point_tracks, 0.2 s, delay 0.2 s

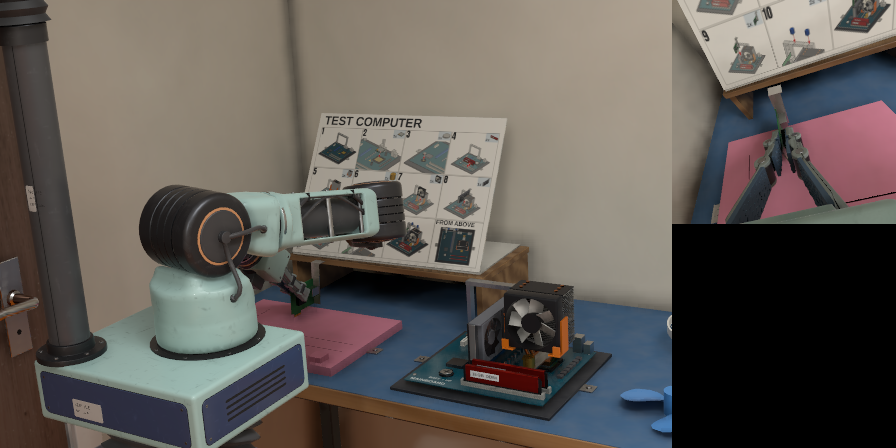R -74 130 2084, 45 43 78, 83 11 -54, 7. Base. Camera 726, -8 -96 -27
0: (265.5, 265.1, 1.991)
1: (290.9, 289.1, 2.092)
2: (302.2, 291.2, 2.077)
base: (0.000, 0.000, 0.000)

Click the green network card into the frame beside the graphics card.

0: (277.5, 253.3, 1.950)
1: (304.4, 278.3, 2.050)
2: (313.1, 279.8, 2.039)
